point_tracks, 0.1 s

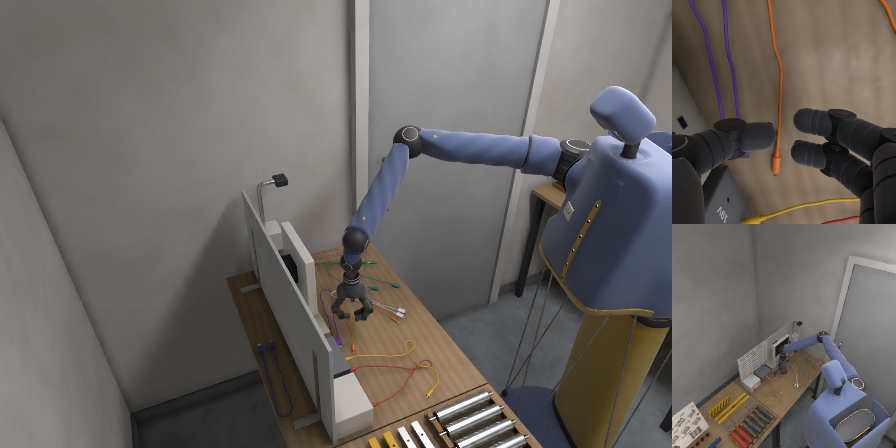R 62 352 1828, 4 84 54, 100 -6 2, 13, tips 0 -18 159, 15 17 161, -15 17 160. Base. Camera 1389, -3 -83 -56
0: (350.8, 292.3, 1.763)
1: (347.1, 316.8, 1.827)
2: (355.8, 316.3, 1.828)
3: (0.000, -0.018, 0.159)
4: (0.015, 0.017, 0.161)
5: (-0.015, 0.017, 0.160)
base: (0.000, 0.000, 0.000)

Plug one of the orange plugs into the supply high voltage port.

0: (350.8, 293.3, 1.766)
1: (347.0, 317.8, 1.830)
2: (355.7, 317.3, 1.831)
base: (0.000, 0.000, 0.001)
